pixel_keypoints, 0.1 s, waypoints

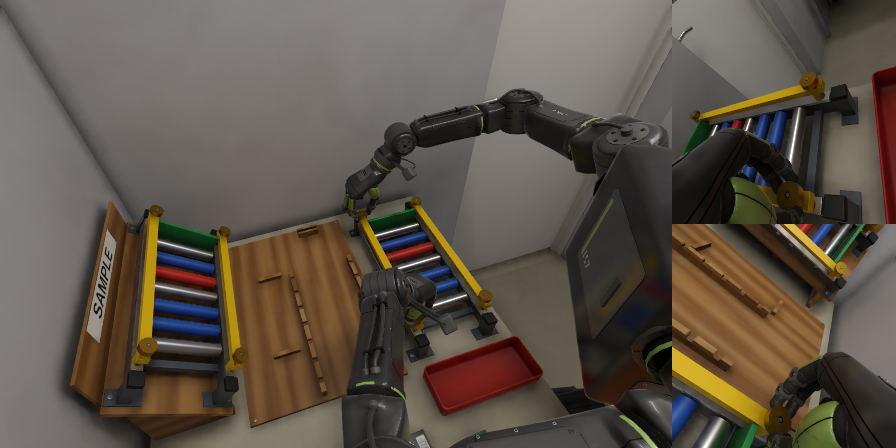R 72 -30 1010, 7 71 70, -96 25 -16, 18, tips 13 30 124, 25 63 125, 6 63 125, -10 40 63, -21 40 57. L 167 191 776, 6 72 69, -62 57 -54, 18, tips 16 -30 124, 24 -64 125, 6 -63 125, -10 -40 64, -21 -39 58. Base. Camera 782, -6 -72 -70

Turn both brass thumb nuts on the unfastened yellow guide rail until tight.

R525429499530482496521483502t507535484i496480492m499481491r500500498l501500499 L585584499575640507584631493t504463483i497519493m499518492r500500498l501500498 B500500500
